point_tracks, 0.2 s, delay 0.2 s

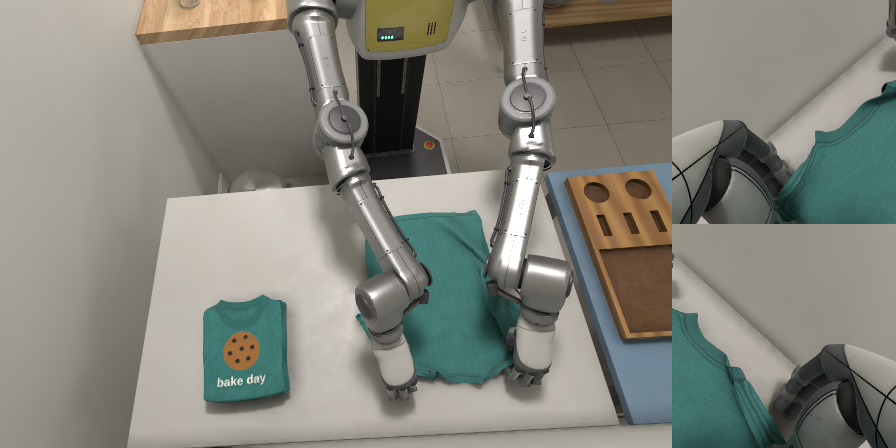R 137 315 850, 9 44 89, 22 86 -45, 32, tips 15 27 134, 25 75 135, 7 75 135, -11 75 131. L 374 287 848, 9 45 89, 6 -89 44, 32, tips 15 -27 134, 25 -74 136, 7 -75 136, -11 -76 131. Base. Camera 938, -8 -44 -89
0: (402.3, 362.3, 0.743)
1: (395.3, 357.3, 0.862)
2: (402.4, 382.2, 0.839)
3: (0.015, 0.027, 0.134)
4: (0.025, 0.075, 0.135)
5: (0.007, 0.075, 0.135)
6: (-0.011, 0.075, 0.131)
10: (529.4, 347.6, 0.741)
11: (508.1, 344.5, 0.859)
12: (511.5, 369.7, 0.837)
13: (0.015, -0.027, 0.134)
14: (0.025, -0.074, 0.136)
15: (0.007, -0.075, 0.136)
16: (-0.011, -0.076, 0.131)
base: (0.000, 0.000, 0.000)

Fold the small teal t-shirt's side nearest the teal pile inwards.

0: (402.1, 356.7, 0.730)
1: (394.6, 353.0, 0.850)
2: (403.4, 383.1, 0.819)
3: (0.014, 0.022, 0.134)
4: (0.025, 0.080, 0.135)
5: (0.007, 0.080, 0.135)
6: (-0.011, 0.080, 0.131)
10: (533.1, 342.6, 0.728)
11: (510.4, 339.6, 0.848)
12: (515.1, 370.2, 0.819)
13: (0.014, -0.022, 0.134)
14: (0.025, -0.079, 0.136)
15: (0.007, -0.080, 0.136)
16: (-0.011, -0.081, 0.131)
